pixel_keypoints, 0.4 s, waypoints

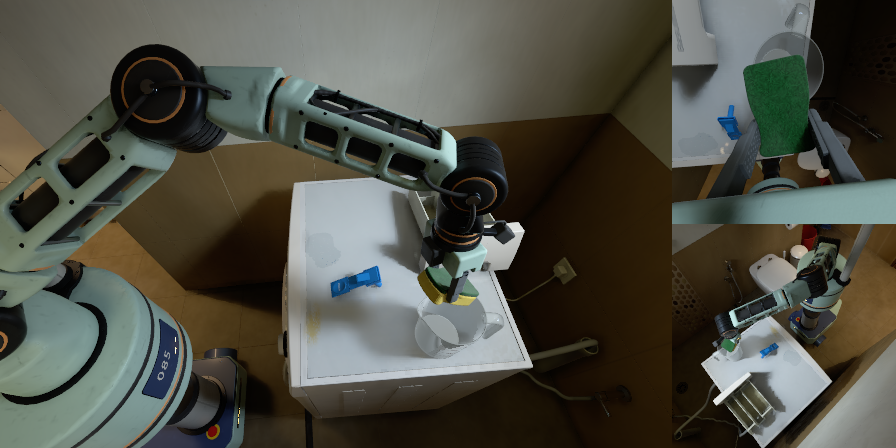R 184 107 543, 8 72 69, 32 64 -70, 49. Camera 733, -2 -59 -81

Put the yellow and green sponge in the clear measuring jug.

R661557459613587472632638492
